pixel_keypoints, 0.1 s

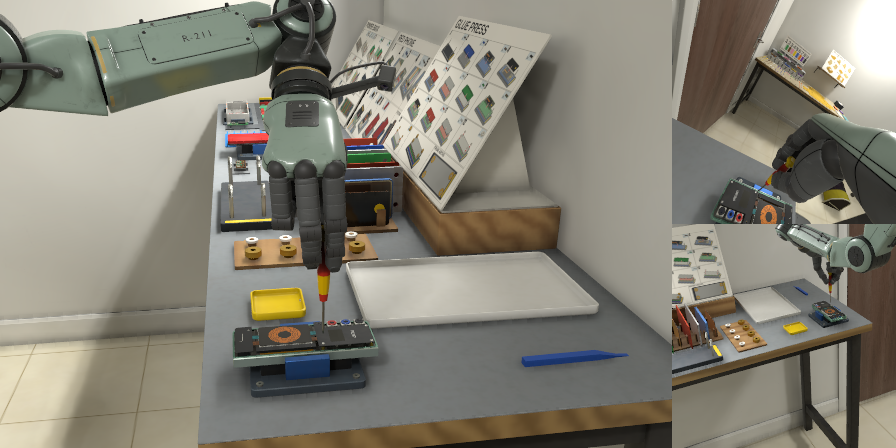R -14 29 715, 2 97 23, 0 23 -97, 1, tips 22 45 148, 31 67 150, 8 63 149, -14 51 70. Base. Camera 425, 0 -94 -35

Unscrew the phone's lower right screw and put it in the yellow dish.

R482371504486539498485545504t501506498i498494498m500501500r500499500 B500500500
